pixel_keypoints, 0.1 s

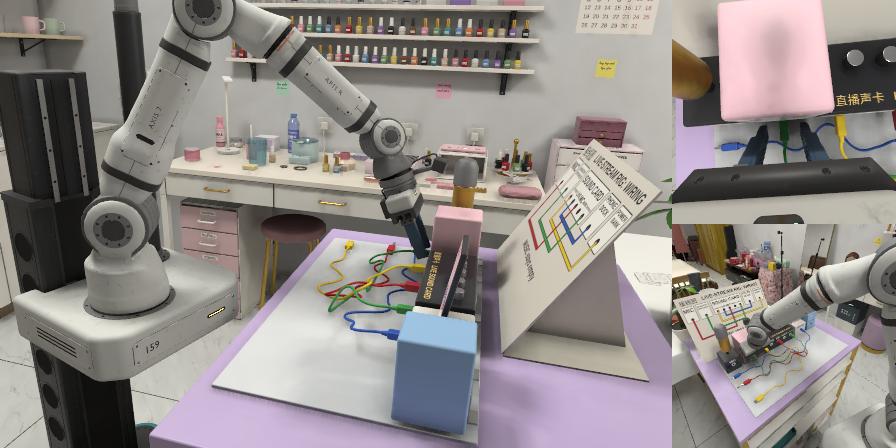R 167 45 979, 37 91 19, -28 30 -91, 43. Camera 412, 3 -95 -32

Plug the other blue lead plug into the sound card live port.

R558436499581514500577530500
